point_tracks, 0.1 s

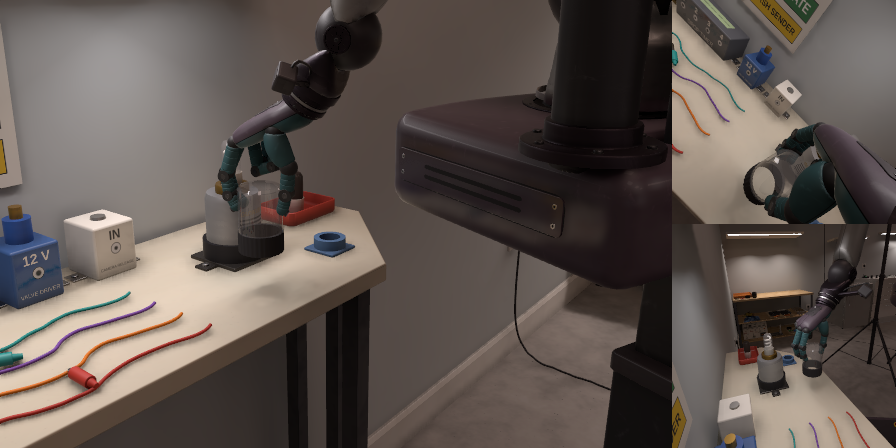R -96 -27 933, 0 95 31, -91 -13 40, 48, tips 15 15 124, 24 78 125, 6 78 125, -10 40 59, -21 40 54. Camera 386, 0 -95 -31
0: (256.6, 106.4, 0.896)
1: (282.9, 204.7, 0.919)
2: (236.5, 198.1, 0.947)
3: (0.015, 0.015, 0.124)
4: (0.024, 0.078, 0.125)
5: (0.006, 0.078, 0.125)
6: (-0.010, 0.040, 0.059)
7: (-0.021, 0.040, 0.054)

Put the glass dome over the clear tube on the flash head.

0: (254.9, 76.5, 0.893)
1: (277.6, 174.6, 0.922)
2: (238.6, 171.5, 0.937)
3: (0.019, 0.057, 0.110)
4: (0.022, 0.055, 0.120)
5: (0.005, 0.057, 0.119)
6: (-0.010, 0.041, 0.057)
7: (-0.021, 0.040, 0.053)
